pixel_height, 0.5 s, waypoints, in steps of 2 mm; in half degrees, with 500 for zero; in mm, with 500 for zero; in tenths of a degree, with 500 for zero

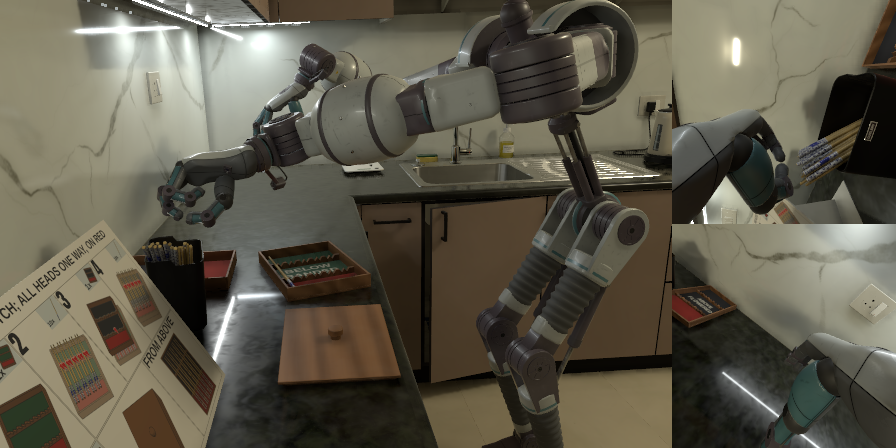R -164 219 1690, 0 100 0, -98 0 -18, 119, tips 21 -14 152, 30 130 154, 6 130 155. L -270 249 918, -30 63 -72, 93 35 -9, 0, tips 25 -46 132, 27 -72 134, 9 -53 89. Base. Camera 1284, -1 28 96, 100 4 0

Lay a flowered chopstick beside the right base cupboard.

R283139533500500500500 L195226512492523528500t500503501i500499501m500499503 B500500500
